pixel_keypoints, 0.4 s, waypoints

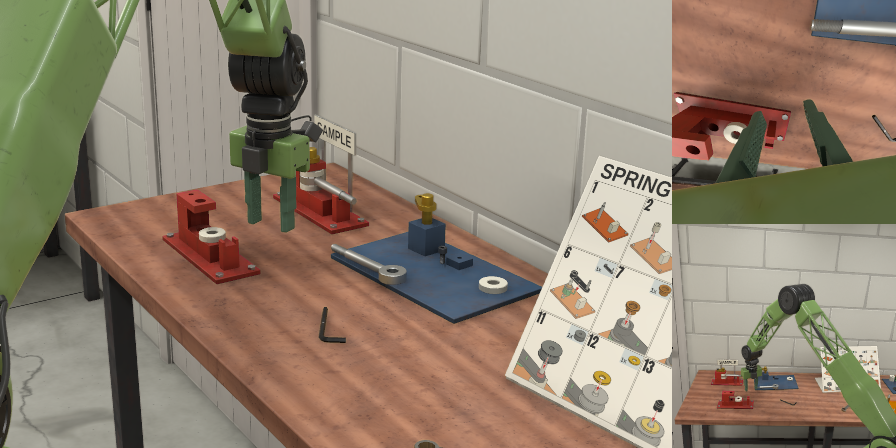R -96 1 1650, 0 93 36, 83 20 -52, 50. Base. Camera 666, 0 -93 -36

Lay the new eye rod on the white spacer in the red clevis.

R464389494455494501475517487 B500500500
